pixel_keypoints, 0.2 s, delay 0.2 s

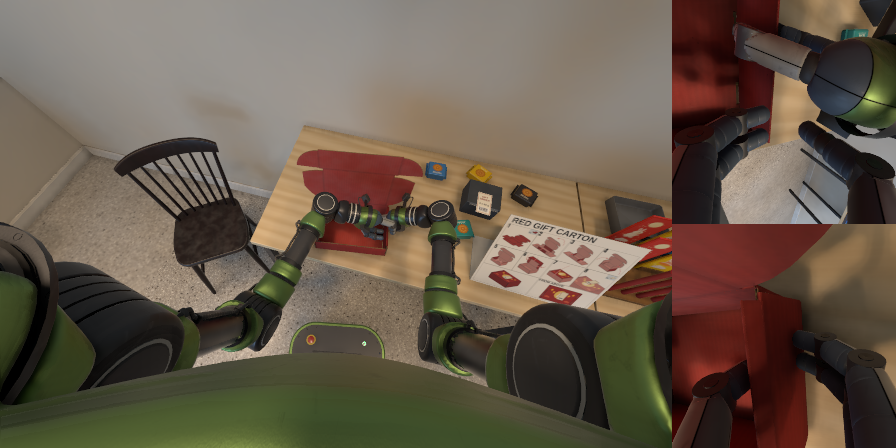R 183 -4 957, -27 15 95, 95 23 23, 9, tips 0 -9 145, 12 16 146, -12 17 147. L 162 28 855, 64 40 66, 76 -21 -61, 26, tips 0 22 145, 12 -21 147, -12 -21 147. Base. Camera 1700, 0 -44 -90

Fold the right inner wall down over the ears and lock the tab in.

R565488500546497501551498499t500508497i500494498m500492498 L534490502561510501550514495i500500500m500500500 B500500500
